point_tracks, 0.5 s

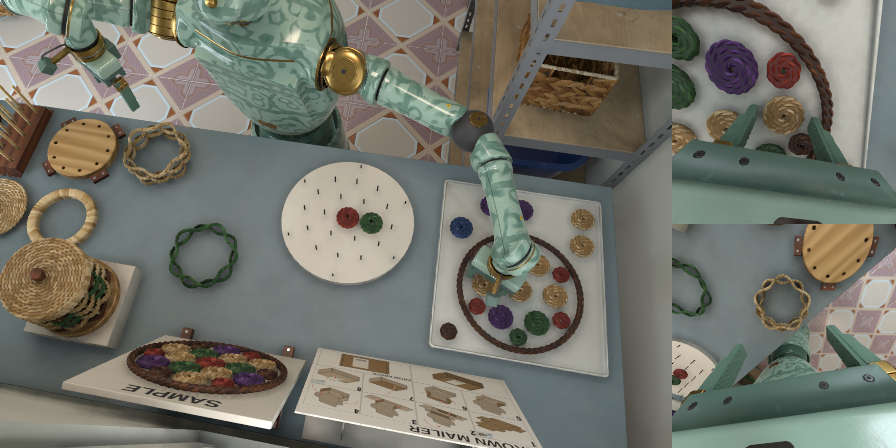R -486 -295 1074, 1 41 91, -75 -60 28, 110. L 355 139 1150, 1 40 92, -80 -55 25, 69. Base. Camera 1140, -1 -40 -92
0: (89.2, 49.7, 0.964)
1: (133.8, 105.1, 1.056)
2: (96.8, 74.4, 1.092)
10: (500.5, 265.4, 1.040)
11: (468.7, 270.9, 1.161)
12: (501.5, 292.7, 1.139)
base: (0.000, 0.000, 0.000)

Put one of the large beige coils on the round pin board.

0: (89.1, 49.7, 0.964)
1: (133.7, 105.1, 1.056)
2: (96.8, 74.4, 1.092)
10: (499.3, 266.3, 1.047)
11: (467.8, 271.7, 1.168)
12: (500.4, 293.4, 1.146)
